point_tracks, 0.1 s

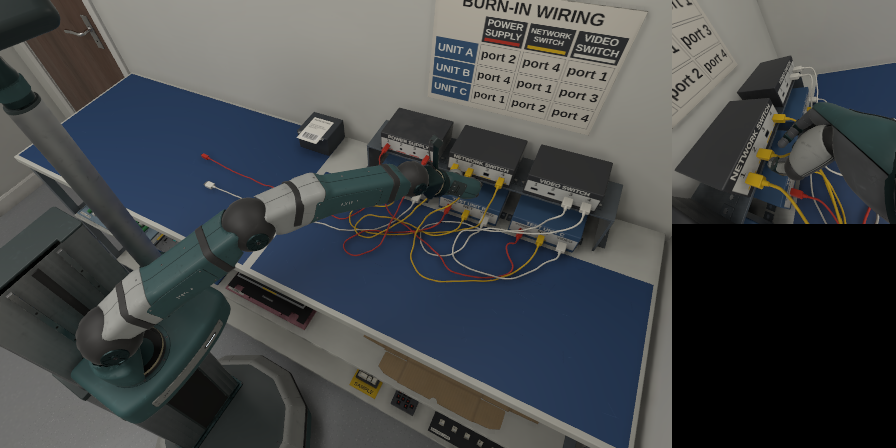R 329 -119 1052, 31 -31 90, 87 48 -14, 10, tips 15 30 124, 15 64 125, 6 44 74. Base. Camera 1819, -10 -61 -78
0: (463.2, 187.3, 0.944)
1: (459.6, 173.4, 1.054)
2: (470.3, 178.8, 1.050)
3: (0.015, 0.030, 0.124)
4: (0.015, 0.064, 0.125)
5: (0.006, 0.044, 0.074)
base: (0.000, 0.000, 0.000)

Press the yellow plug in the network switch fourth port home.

0: (460.0, 186.0, 0.911)
1: (457.6, 172.0, 1.020)
2: (468.2, 177.5, 1.016)
